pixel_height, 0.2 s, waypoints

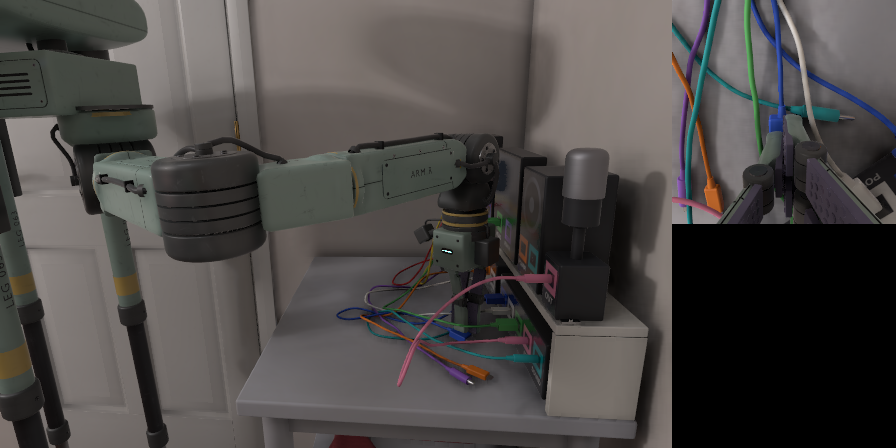R 180 318 591, 1 100 -3, 76 1 65, 0. Base. Camera 350, -1 26 97, 100 4 0

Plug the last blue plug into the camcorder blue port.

R466322031500500500526 B500500500
